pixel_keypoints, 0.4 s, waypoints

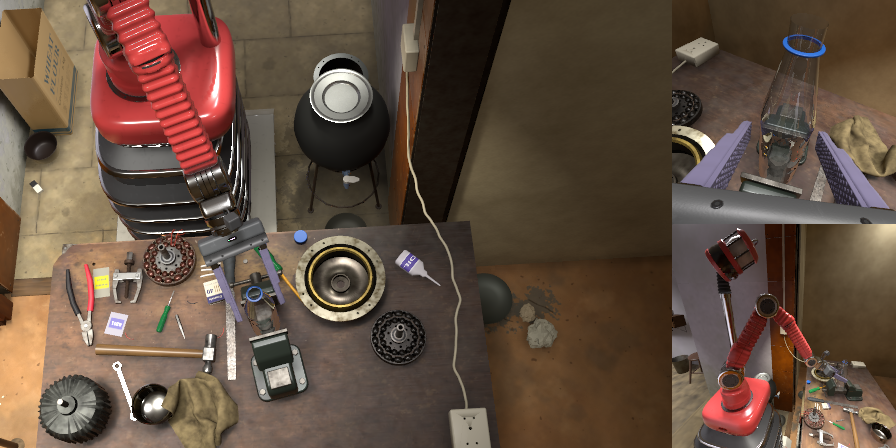R -153 164 1522, 34 91 22, -92 37 -14, 80. Camera 2101, -2 -39 -92

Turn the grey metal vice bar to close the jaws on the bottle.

R390488525422562526397575531
